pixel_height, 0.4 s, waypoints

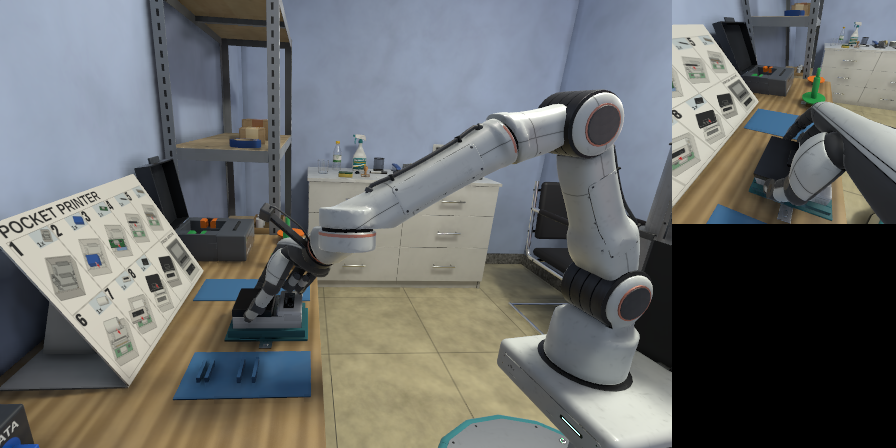R -144 364 632, -56 83 -2, -6 -1 100, 54, tips 23 17 177, 22 119 178, 9 64 89, -14 61 80, -32 59 72. Camera 426, 1 30 95, 100 -4 0

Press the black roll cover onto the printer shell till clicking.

R257300058500500499500t500499500i500501500m500500500r500500500l501500501
